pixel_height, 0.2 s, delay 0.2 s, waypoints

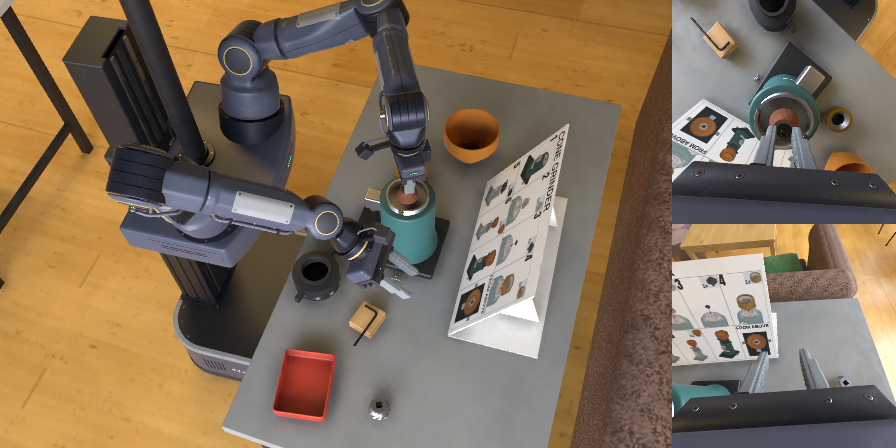R 20 1235 661, 66 72 -21, -31 0 -95, 40. L 34 1259 906, 0 100 0, -19 0 98, 20. Base. Camera 1503, -8 84 54, 100 9 0

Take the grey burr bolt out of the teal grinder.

R406281267500499500500 L407182243500557500500 B500500500
